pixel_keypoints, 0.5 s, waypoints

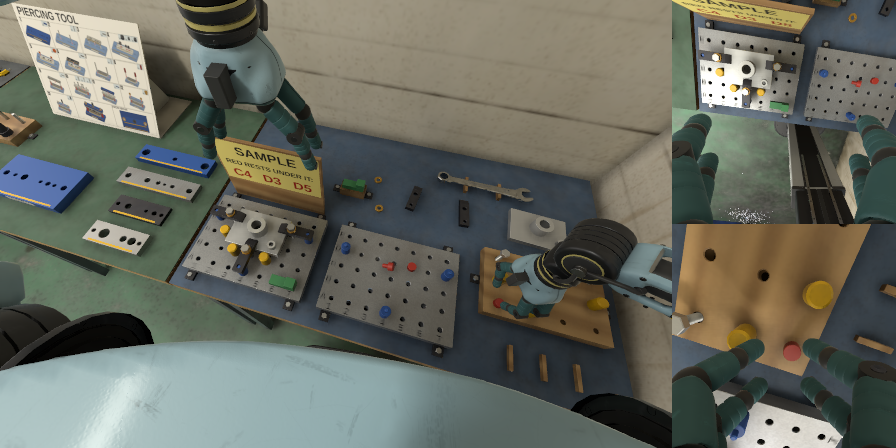R 358 142 556, 6 48 88, 7 87 -48, 29, tips 19 -23 131, 19 23 131, -19 22 131, -19 -22 131. L -95 -102 352, 0 49 87, 99 13 -7, 112, tips 19 66 131, 19 -66 131, -19 -66 131, -19 66 131. Base. Camera 634, 0 -49 -87

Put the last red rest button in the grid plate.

R712585530673595520680627526i500500500r500500500 L395235502 B500500500
